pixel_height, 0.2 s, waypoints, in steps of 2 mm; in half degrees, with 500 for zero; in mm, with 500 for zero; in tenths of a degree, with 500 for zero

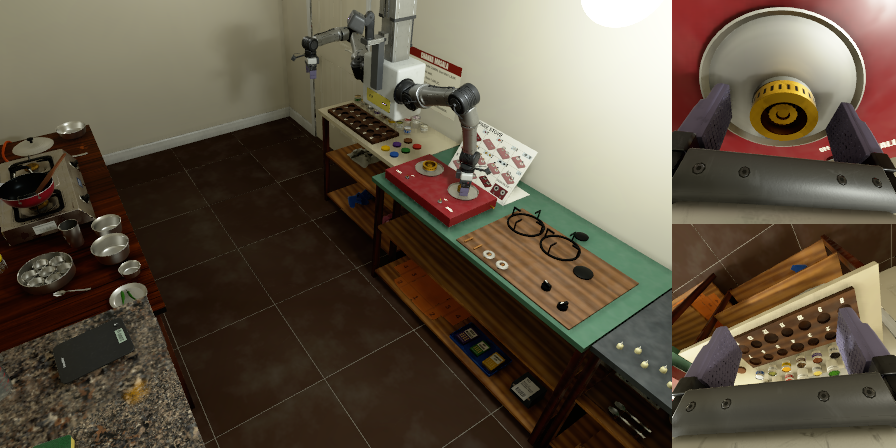R -157 1027 2693, 0 100 0, -25 0 97, 94. L 614 1283 1858, 0 100 0, -21 0 -98, 94. Base. Camera 2165, -1 63 78, 100 1 0

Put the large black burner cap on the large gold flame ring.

L463186441
